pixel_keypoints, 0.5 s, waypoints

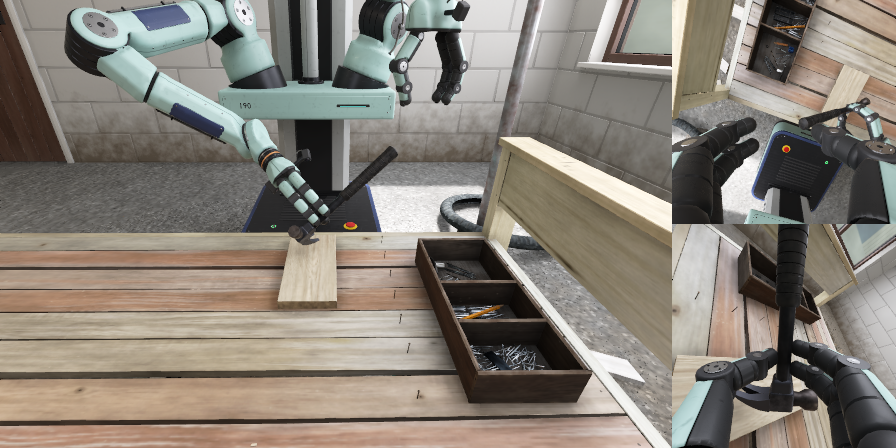R -37 -21 759, 64 70 -32, -22 -23 -95, 13, tips 0 -18 176, 15 17 177, -15 17 177. L 184 -268 687, -1 88 47, -91 19 -38, 69, tips 0 47 175, 15 -45 177, -15 -45 177. Camera 823, 0 -88 -48

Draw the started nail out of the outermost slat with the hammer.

R476451556512484520508483541t500522490i500484494m500484494 L571198520549299505579294534t500500500i500500500m500500500
